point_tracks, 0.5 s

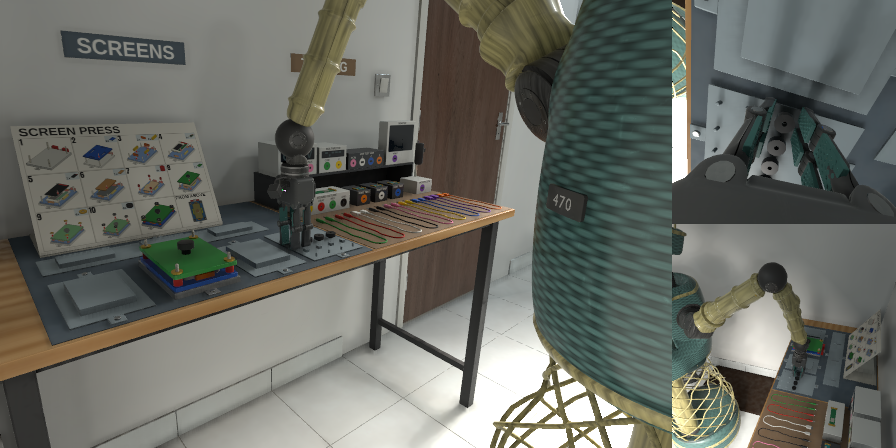R -97 32 1018, -2 96 29, -65 -23 72, 32. Base. Camera 349, 3 -96 -29
0: (293.9, 186.8, 0.984)
1: (300.7, 239.6, 0.999)
2: (287.7, 234.0, 1.037)
base: (0.000, 0.000, 0.000)

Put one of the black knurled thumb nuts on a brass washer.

0: (293.7, 185.1, 0.982)
1: (296.5, 236.2, 1.009)
2: (291.4, 234.1, 1.023)
